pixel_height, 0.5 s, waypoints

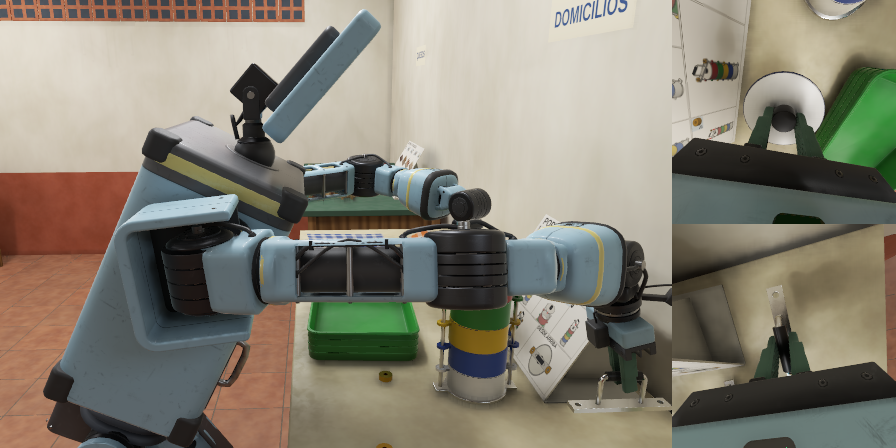R 465 459 764, 24 97 2, 5 0 -100, 15. L 294 462 1135, 0 100 0, -100 0 -8, 30. Base. Camera 580, 0 25 97, 100 0 0

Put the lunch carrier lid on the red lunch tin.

R574299265500500500485 L460223297500500500470 B500500500
